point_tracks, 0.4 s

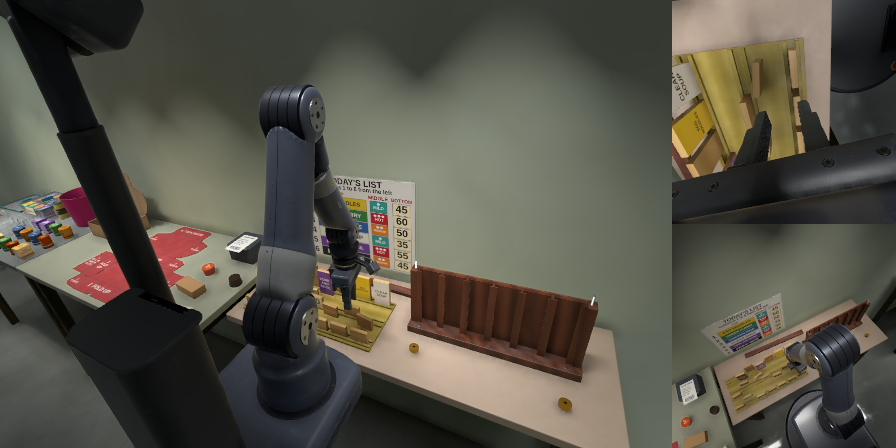R 39 211 967, 11 88 46, -34 47 -82, 32. Base. Camera 764, -11 -88 -46
0: (345.2, 263.4, 0.912)
1: (351.9, 293.4, 0.988)
2: (346.3, 305.6, 0.946)
base: (0.000, 0.000, 0.000)

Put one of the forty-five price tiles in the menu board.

0: (350.0, 283.4, 0.908)
1: (358.2, 312.3, 0.983)
2: (349.9, 324.7, 0.944)
